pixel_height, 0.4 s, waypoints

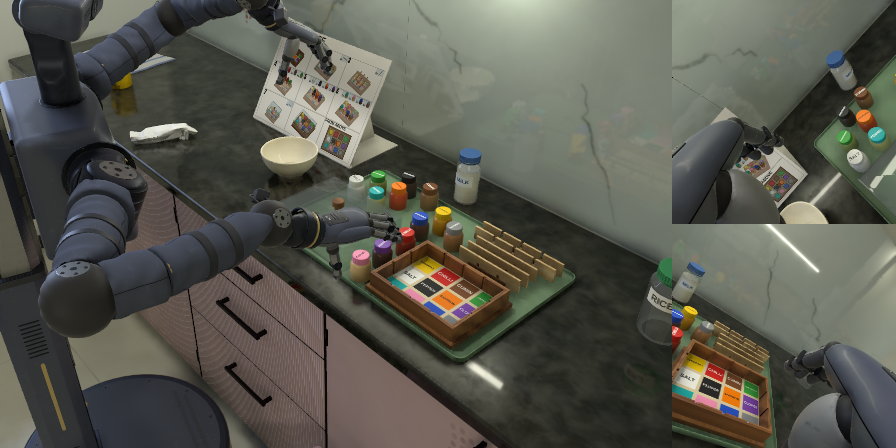R 47 746 992, 38 90 21, 78 -44 44, 96, tips 15 -12 123, 21 106 124, 4 106 125, -13 107 122, -28 104 102. L -71 627 1491, 0 100 0, -89 0 -45, 96, tips 15 12 123, 21 -106 124, 4 -106 125, -13 -107 122, -28 -104 102. Base. Camera 960, 0 57 82, 100 0 0

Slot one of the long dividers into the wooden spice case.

R361249214500500500500t500500500i500500500m500500500r500500500l500500500 L302073333500500500500 B511500535
